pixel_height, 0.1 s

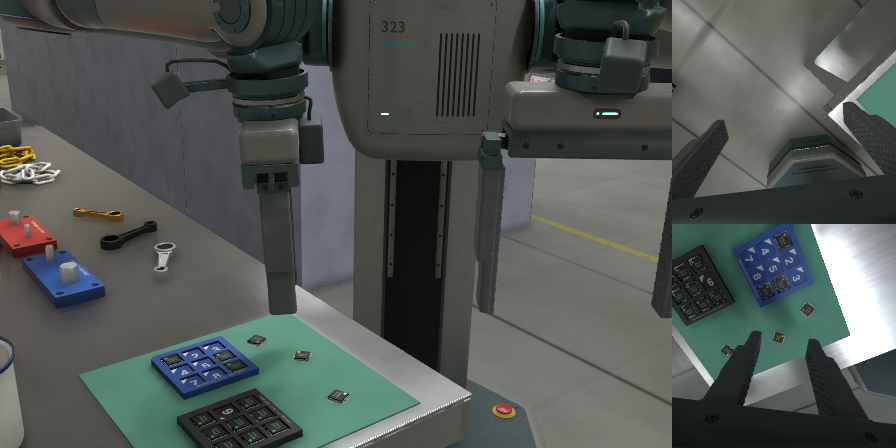R -48 304 657, 5 100 1, -4 -1 100, 50. L 191 261 548, 0 100 0, -100 0 5, 128. Camera 377, 0 34 94, 100 0 0

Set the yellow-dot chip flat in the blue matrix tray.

R298300061499519499500 L574295117500500500500
